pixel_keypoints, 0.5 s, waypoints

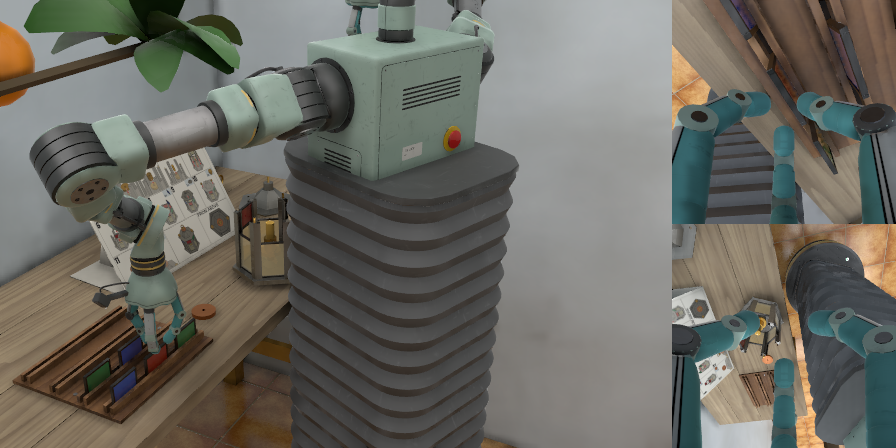R 67 -406 1668, -1 90 43, 40 40 -83, 44, tips 0 -30 147, 26 15 147, -26 15 146. L -330 213 1346, -1 90 43, -90 -19 38, 25, tips 0 20 146, 18 -10 147, -17 -10 146. Base. Camera 854, 1 -90 -43

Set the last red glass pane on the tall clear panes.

R530154500521230502535238498t500500499i500500500m500500500 L316606510316687507328692512t500490500i491506500m507504500 B500500500
